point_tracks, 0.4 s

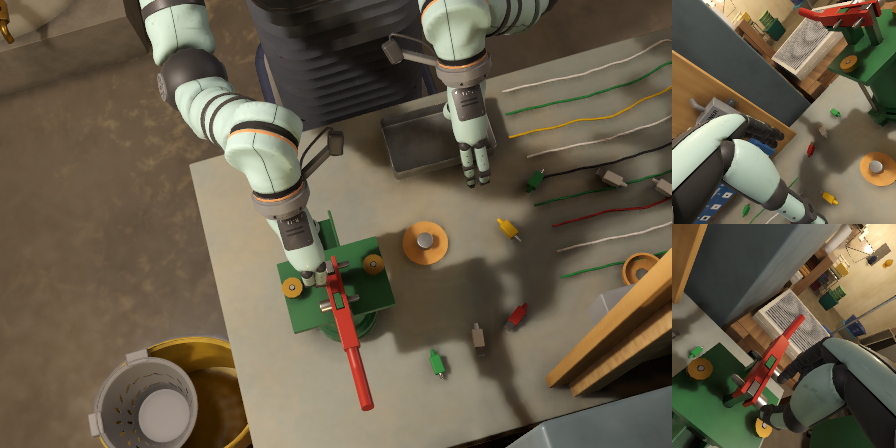R -27 50 1059, 9 31 95, 24 91 -33, 17, tips 13 19 104, 13 60 105, 5 36 62. L 166 -101 1113, 10 31 95, -27 -91 33, 81, tips 13 10 103, 18 -89 104, 3 -90 105. Base. Camera 1303, -9 -31 -94
0: (301.3, 234.0, 0.945)
1: (310.1, 249.3, 1.065)
2: (317.0, 276.9, 1.053)
3: (0.013, 0.019, 0.104)
4: (0.013, 0.060, 0.105)
5: (0.005, 0.036, 0.062)
10: (466.6, 105.3, 1.000)
11: (450.0, 112.7, 1.130)
12: (474.2, 180.1, 1.097)
13: (0.013, 0.010, 0.103)
14: (0.018, -0.089, 0.104)
15: (0.003, -0.090, 0.105)
base: (0.000, 0.000, 0.000)

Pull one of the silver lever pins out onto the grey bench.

0: (300.3, 238.4, 0.956)
1: (309.4, 252.9, 1.076)
2: (316.3, 279.9, 1.064)
3: (0.013, 0.020, 0.104)
10: (466.7, 105.3, 1.000)
11: (450.1, 112.7, 1.130)
12: (474.2, 180.1, 1.097)
